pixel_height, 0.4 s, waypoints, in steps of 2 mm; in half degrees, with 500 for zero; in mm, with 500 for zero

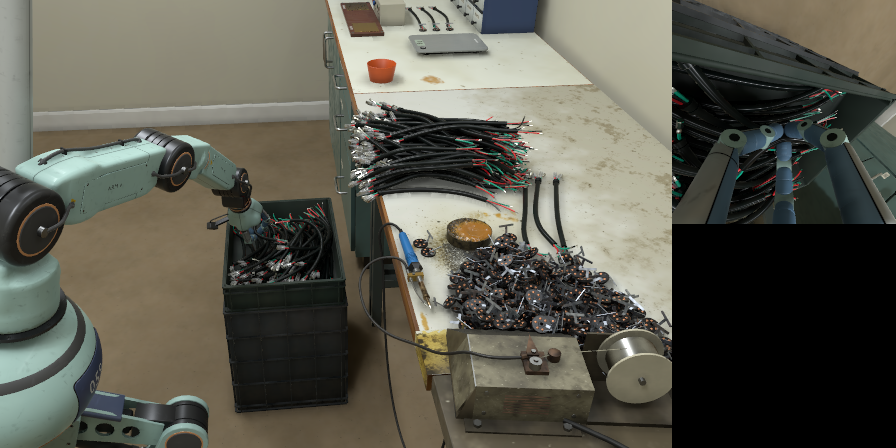R -232 997 1564, 13 88 46, 9 -47 88, 8, tips 0 -10 145, 10 4 145, -13 8 146. Camera 1411, -1 53 85, 100 1 0

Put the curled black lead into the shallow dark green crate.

R254234204500500500492t500508495i488495493m514491492
